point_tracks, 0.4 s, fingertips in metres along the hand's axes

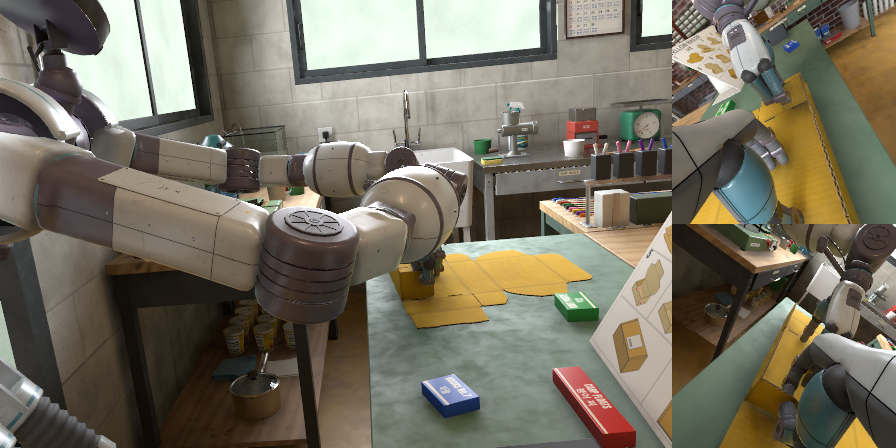R 187 125 1252, 9 97 24, -2 -23 97, 0, tips 24 47 132, 30 65 135, 8 55 79. L 205 98 1418, 11 97 23, -28 -19 94, 64, tips 21 -16 153, 30 -99 155, 6 -101 154. Base. Camera 1280, -9 -97 -23
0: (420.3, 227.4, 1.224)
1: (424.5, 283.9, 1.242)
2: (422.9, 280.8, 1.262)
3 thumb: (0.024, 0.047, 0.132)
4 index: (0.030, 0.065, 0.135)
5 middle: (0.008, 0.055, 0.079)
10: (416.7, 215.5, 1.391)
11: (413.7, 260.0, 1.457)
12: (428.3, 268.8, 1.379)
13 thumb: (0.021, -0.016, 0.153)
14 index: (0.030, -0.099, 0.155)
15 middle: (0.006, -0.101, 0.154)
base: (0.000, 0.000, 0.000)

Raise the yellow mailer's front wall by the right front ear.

0: (421.4, 231.6, 1.227)
1: (425.6, 288.1, 1.245)
2: (424.0, 285.0, 1.264)
3 thumb: (0.028, 0.060, 0.126)
4 index: (0.030, 0.053, 0.128)
10: (417.5, 211.3, 1.386)
11: (411.0, 256.5, 1.450)
12: (429.3, 264.6, 1.377)
13 thumb: (0.022, -0.020, 0.153)
14 index: (0.031, -0.102, 0.155)
15 middle: (0.006, -0.104, 0.154)
